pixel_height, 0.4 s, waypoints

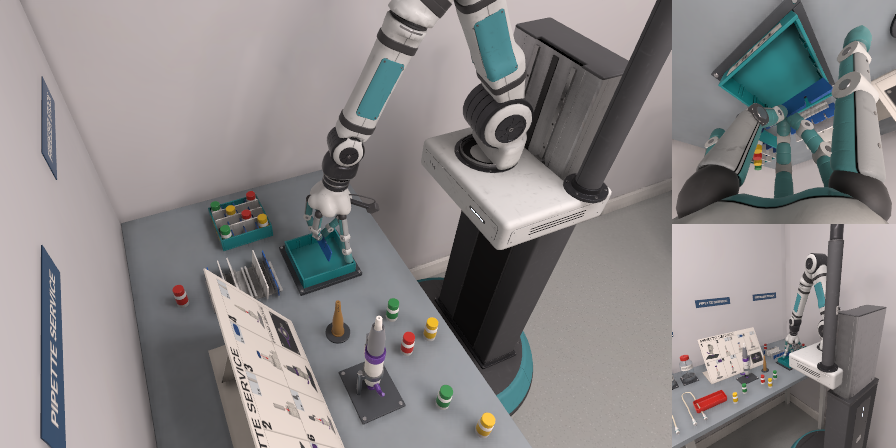R -35 840 806, -22 97 -6, -89 -22 -39, 2, tips 0 -7 146, 95 -31 143, 6 8 147, -6 8 147, -90 -29 145. Base. Camera 947, 0 71 71, 100 0 0

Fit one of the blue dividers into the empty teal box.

R330235085500500475499t500508495i505499497m494493495r507493494l500500500 B500500500
